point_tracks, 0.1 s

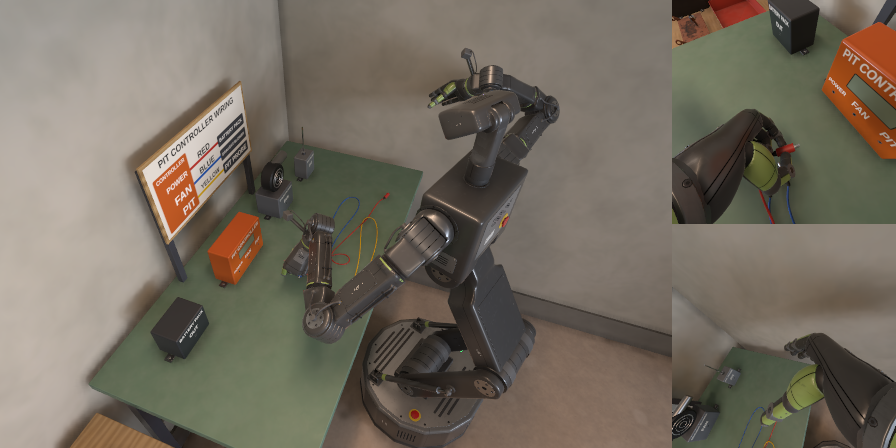R 326 -418 1443, -78 40 47, 24 -51 83, 96, tips 15 -12 123, 21 106 124, 4 106 125, -13 107 122, -28 104 102. L -150 135 1391, -22 28 93, 48 -80 35, 2, tips 18 -34 107, 19 -56 108, 7 -45 62, -11 -43 55, -22 -42 50. Base. Camera 1963, 1 -71 -70
0: (463.9, 79.8, 1.386)
1: (430.1, 104.4, 1.395)
2: (432.0, 95.2, 1.491)
3: (0.015, -0.012, 0.123)
4: (0.021, 0.106, 0.124)
5: (0.004, 0.106, 0.125)
6: (-0.013, 0.107, 0.122)
7: (-0.028, 0.104, 0.102)
10: (294.1, 257.0, 1.278)
11: (290.9, 261.7, 1.394)
12: (287.4, 267.2, 1.387)
13: (0.018, -0.034, 0.107)
14: (0.019, -0.056, 0.108)
15: (0.007, -0.045, 0.062)
16: (-0.011, -0.043, 0.055)
17: (-0.022, -0.042, 0.050)
base: (0.000, 0.000, 0.000)

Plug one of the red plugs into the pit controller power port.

0: (464.0, 79.9, 1.386)
1: (430.1, 104.4, 1.395)
2: (432.0, 95.2, 1.491)
10: (283.8, 264.0, 1.262)
11: (279.7, 269.3, 1.376)
12: (277.1, 275.0, 1.368)
13: (0.019, -0.043, 0.102)
14: (0.021, -0.048, 0.104)
16: (-0.011, -0.044, 0.055)
